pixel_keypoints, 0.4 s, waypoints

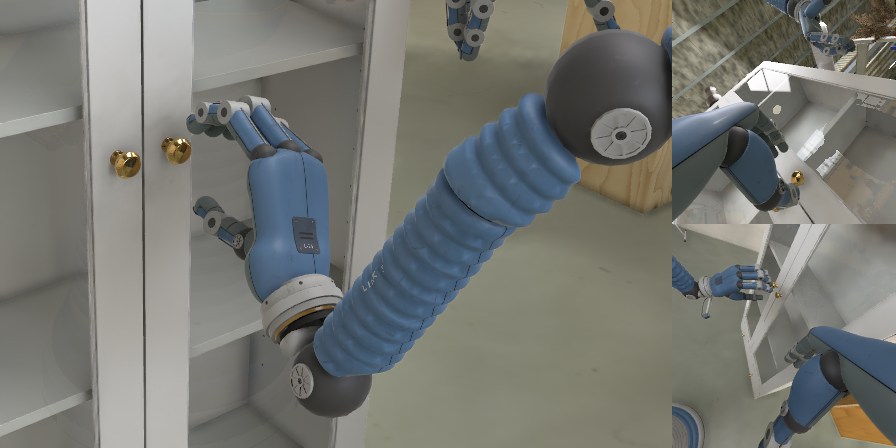R 264 -250 1471, 14 88 46, -99 12 7, 154, tips 26 -17 196, 37 167 198, 7 168 200, -22 168 194. L -135 -63 1318, -67 -31 67, -27 95 17, 70, tips 27 -27 198, 37 -122 200, 7 -123 199, -22 -124 194. Camera 1618, 7 -88 -46

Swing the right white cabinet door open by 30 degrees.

R694109499t500500500 L451461499377469498395365499t500499500i500500500m500500500r500500500
